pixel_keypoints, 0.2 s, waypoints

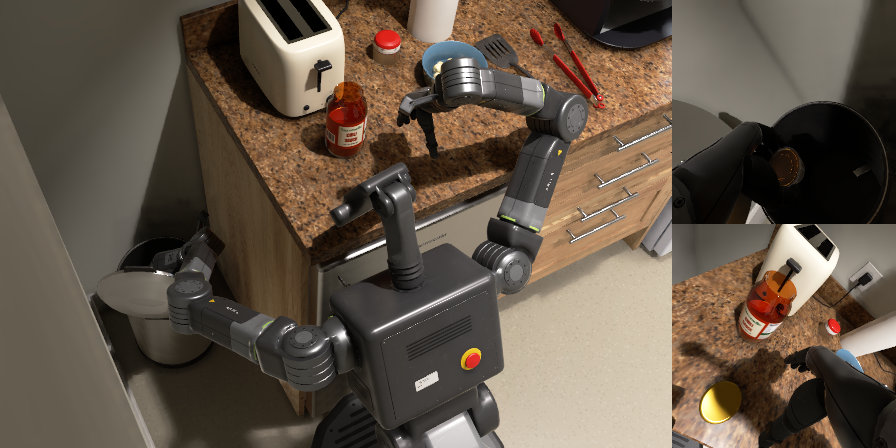R 166 -177 1602, 3 69 72, -48 -62 62, 96, tips 15 -12 123, 21 106 124, 4 106 125, -13 107 122, -28 104 102. L -444 137 2121, -10 52 85, 99 4 9, 54, tips 15 -14 124, 21 -83 125, 4 -84 125, -12 -79 121, -28 -89 109. Camera 2217, 5 -57 -82

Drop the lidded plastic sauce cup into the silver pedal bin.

R583296501596392501565345501 L335563528349595526327593527t500496499i500502500m500502500r500500500
